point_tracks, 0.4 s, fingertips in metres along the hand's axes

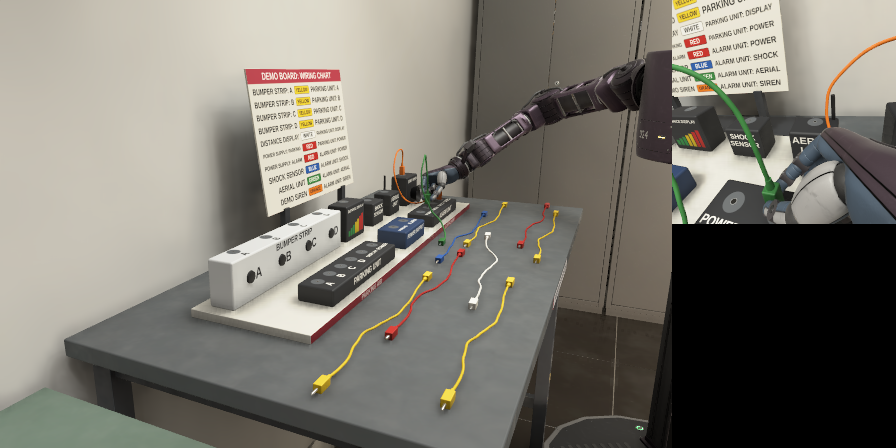R 244 -71 1500, -34 80 -49, -90 -11 43, 2, tips 13 28 104, 13 48 105, 6 37 53, -9 37 47, -18 35 43. Base. Camera 396, -1 -97 -26
0: (438.0, 162.3, 1.559)
1: (430.8, 196.5, 1.495)
2: (422.7, 195.7, 1.505)
3 thumb: (0.013, 0.028, 0.104)
4 index: (0.013, 0.048, 0.105)
5 middle: (0.006, 0.037, 0.053)
6 ring: (-0.009, 0.037, 0.047)
7 little: (-0.018, 0.035, 0.043)
base: (0.000, 0.000, 0.000)

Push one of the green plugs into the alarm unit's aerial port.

0: (438.2, 163.9, 1.560)
1: (430.6, 197.9, 1.496)
2: (423.3, 197.2, 1.505)
3 thumb: (0.017, 0.061, 0.088)
4 index: (0.020, 0.016, 0.086)
6 ring: (-0.009, 0.036, 0.048)
7 little: (-0.018, 0.035, 0.044)
